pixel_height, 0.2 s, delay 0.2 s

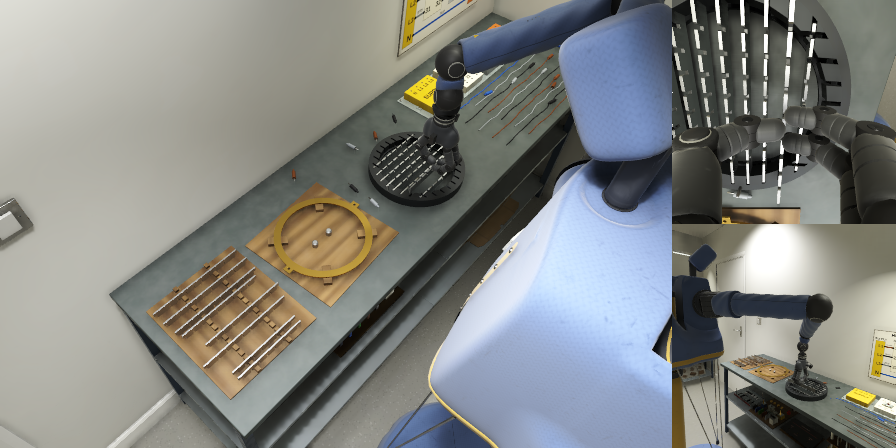R 301 1160 1135, 1 100 1, 74 0 -67, 0, tips 0 -10 159, 15 9 160, -15 9 160. Camera 1233, 0 79 62, 100 0 0

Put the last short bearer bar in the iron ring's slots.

R435166062501500499500t500507496i500495497m500494497
